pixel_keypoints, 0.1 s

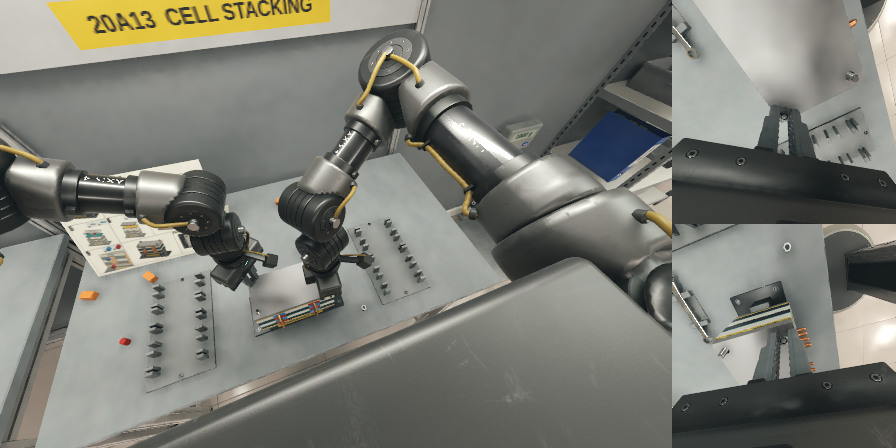R -25 156 603, 0 59 81, 27 78 -57, 12. L -215 139 615, 0 58 81, -42 74 -53, 12. Base. Camera 1602, 0 -59 -81

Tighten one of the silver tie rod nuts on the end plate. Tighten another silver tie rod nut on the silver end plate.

R488560499490587494489598505 L399547499411585507418577491 B500500500
